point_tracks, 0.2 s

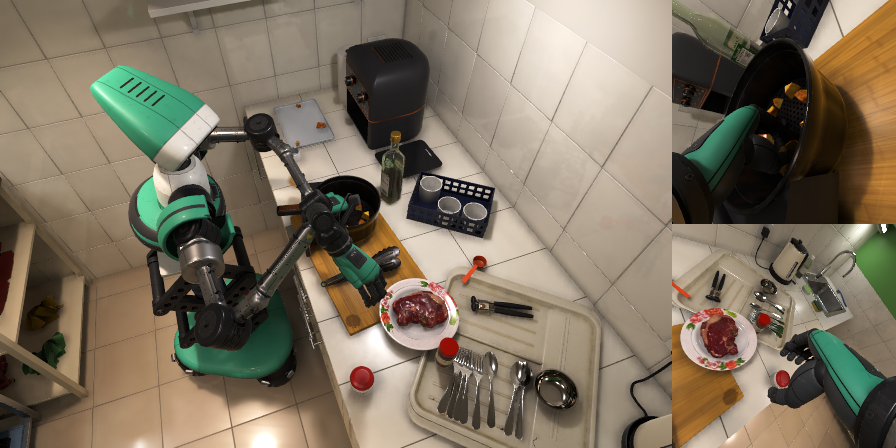R 67 146 990, 3 63 77, 81 43 -39, 54, tips 15 12 124, 21 81 126, 4 81 126, -12 82 122, -27 84 109. L -5 -12 1391, -14 48 87, -73 54 -41, 8, tips 15 -35 124, 24 -57 125, 7 -57 125, -10 -43 56, -22 -42 51. Base. Camera 1123, -4 -63 -77
0: (364.5, 255.6, 0.897)
1: (350.2, 277.2, 1.004)
2: (376.6, 292.6, 0.976)
3: (0.015, 0.012, 0.124)
4: (0.021, 0.081, 0.126)
5: (0.004, 0.081, 0.126)
6: (-0.012, 0.082, 0.122)
7: (-0.027, 0.084, 0.109)
10: (338.7, 200.3, 1.287)
11: (330.4, 221.5, 1.386)
12: (336.5, 217.0, 1.397)
13: (0.015, -0.035, 0.124)
14: (0.024, -0.057, 0.125)
15: (0.007, -0.057, 0.125)
16: (-0.010, -0.043, 0.056)
17: (-0.022, -0.042, 0.051)
base: (0.000, 0.000, 0.000)

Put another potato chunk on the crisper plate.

0: (364.4, 255.6, 0.898)
1: (350.2, 277.1, 1.005)
2: (376.5, 292.5, 0.976)
10: (338.9, 200.2, 1.287)
11: (331.4, 220.8, 1.387)
12: (335.9, 217.6, 1.395)
13: (0.015, -0.041, 0.122)
14: (0.023, -0.054, 0.124)
15: (0.006, -0.054, 0.124)
16: (-0.010, -0.044, 0.056)
17: (-0.021, -0.041, 0.052)
